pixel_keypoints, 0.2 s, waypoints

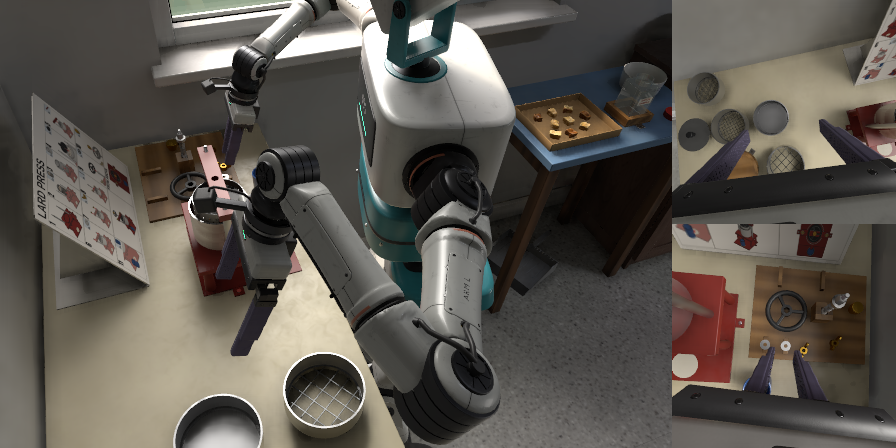R -269 -175 1413, -30 70 64, -28 -71 65, 34. L -151 123 824, -36 71 60, -29 -70 65, 128. Base. Camera 997, 4 -69 -72

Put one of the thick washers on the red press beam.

R399348519392416516387397515 L419540500 B500500500
